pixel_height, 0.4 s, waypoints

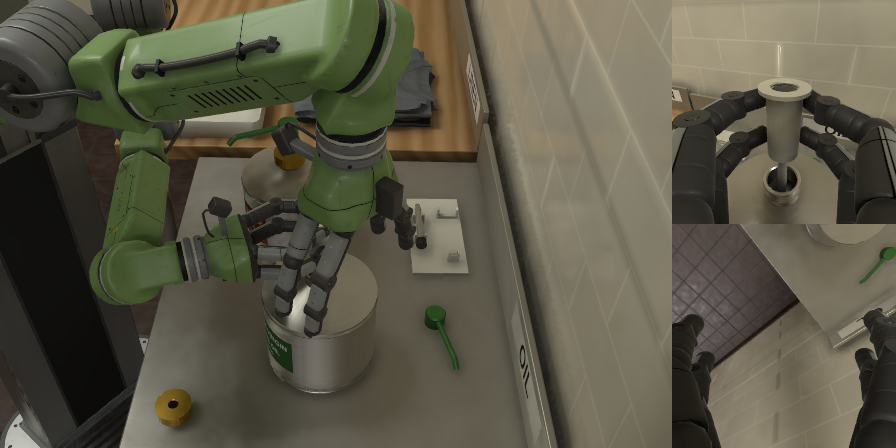R 13 522 490, 0 100 0, 64 0 77, 126, tips 18 -74 147, 18 74 147, -18 74 147, -18 -74 147. L -26 676 704, 96 -1 29, 29 1 -96, 23, tips 18 19 146, 18 -20 145, -18 -20 145, -18 19 146. Base. Camera 938, 0 68 73, 100 0 0

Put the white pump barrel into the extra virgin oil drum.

R347269416 L315254219500500501485t500482493i500526489m500527489r500474488 B500500500
